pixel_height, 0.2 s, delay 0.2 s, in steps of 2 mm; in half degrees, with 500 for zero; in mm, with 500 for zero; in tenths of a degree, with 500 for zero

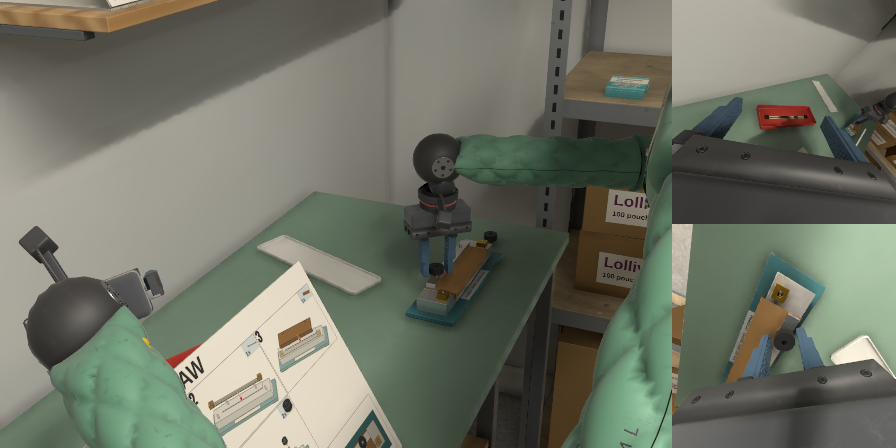R 160 695 1303, 0 100 0, -97 0 -24, 35. L -281 456 799, -20 38 90, 93 -22 30, 110. Base. Camera 1584, -1 42 91, 100 3 0

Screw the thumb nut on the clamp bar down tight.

R435266445500390501500 L100298564 B500500500
